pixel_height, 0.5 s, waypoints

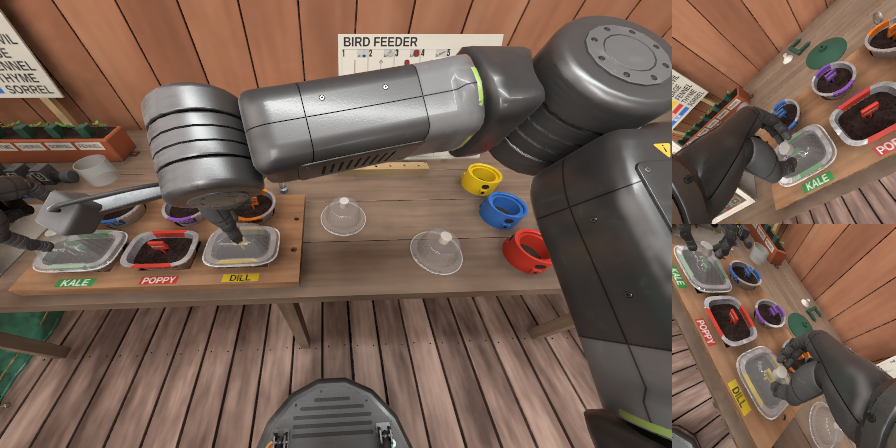R -168 289 230, -2 100 2, -55 -3 84, 30, tips 15 24 124, 24 69 125, 6 69 125, -10 40 66, -21 39 59. L -450 293 218, 0 100 2, 3 2 -100, 28, tips 15 -24 124, 24 -67 125, 6 -69 125, -10 -41 59, -22 -40 53. Base. Camera 394, 1 77 63, 100 -1 0

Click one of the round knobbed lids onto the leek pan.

R231226105500500500501t500499500i500500500m500500500r500500500l500500500 L052231104500500500502t500500501i500498500m500499500r500501506l500501506 B500500500
